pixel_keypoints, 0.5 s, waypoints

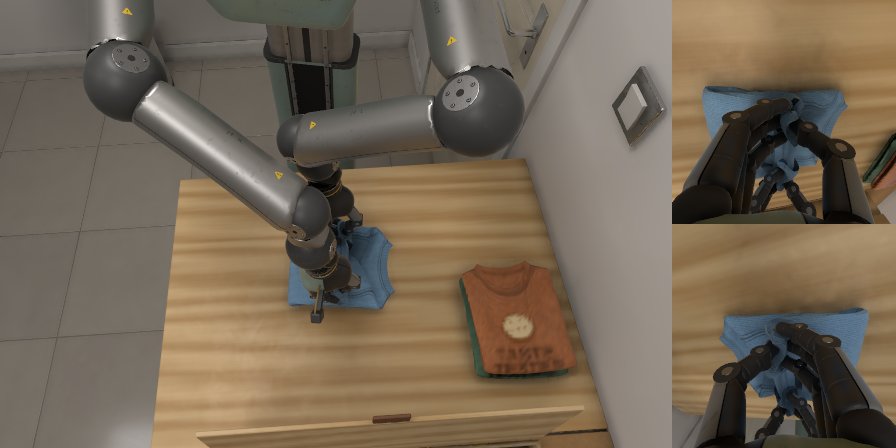R -1 125 919, 16 40 90, -98 0 17, 5, tips 0 -14 145, 23 0 146, 0 9 147, -23 0 146. L 6 12 978, 16 53 83, 98 -2 -18, 5, tips 0 14 145, 23 -3 146, 0 -9 147, -23 0 146. Base. Camera 925, -2 -47 -88

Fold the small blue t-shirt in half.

R490566506506595505496594504t500507497i500497499m500496498r500496498 L494460506509509506500509505t500492497i500502499m500505498r500504498 B500500500
